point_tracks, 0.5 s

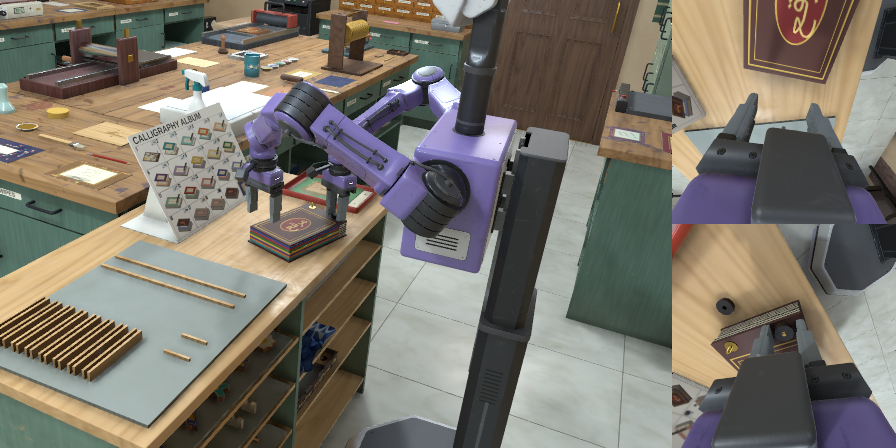R 1 -31 1781, -8 90 43, 63 38 -67, 35. L -183 -31 1610, -5 88 47, 77 33 -55, 71. Base. Camera 1614, 8 -90 -44
0: (338.8, 172.1, 1.729)
1: (329.0, 208.5, 1.800)
2: (341.5, 215.7, 1.762)
10: (262.4, 167.1, 1.554)
11: (275.5, 216.8, 1.585)
12: (250.3, 205.2, 1.635)
base: (0.000, 0.000, 0.000)

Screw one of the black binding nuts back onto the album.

0: (339.1, 172.2, 1.730)
1: (335.9, 210.7, 1.790)
2: (334.6, 213.5, 1.772)
10: (262.4, 167.2, 1.554)
11: (275.6, 216.8, 1.585)
12: (250.3, 205.2, 1.635)
